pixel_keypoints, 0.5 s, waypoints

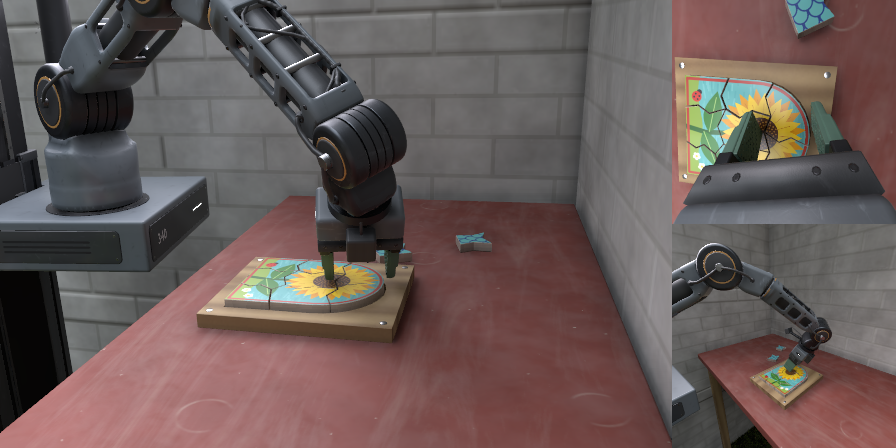R 28 44 784, 3 66 75, 100 -3 -1, 62. Camera 1176, -3 -96 -29

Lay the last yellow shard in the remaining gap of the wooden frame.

R516405492471517493565512493
